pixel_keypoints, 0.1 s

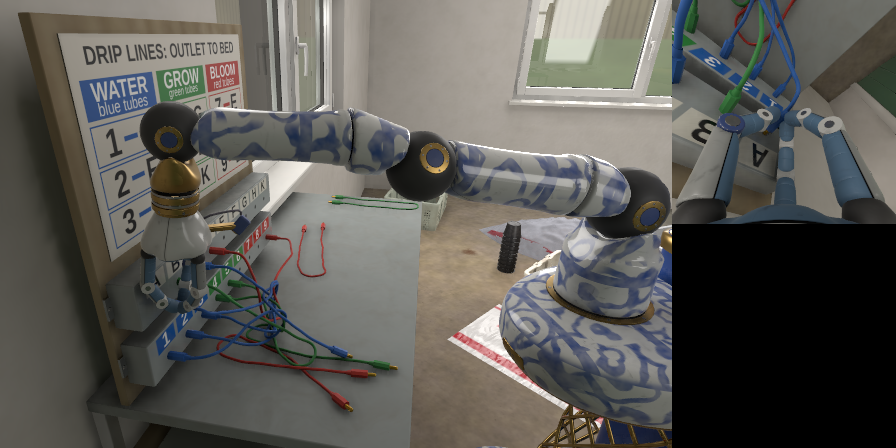R -229 114 631, -12 90 42, -2 42 -91, 4, tips 0 -13 146, 6 6 144, -5 7 144. Base. Camera 529, 0 -92 -40

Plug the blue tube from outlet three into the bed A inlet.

R341503498346602505339623492t500523487i478484482m520484483 B500500500
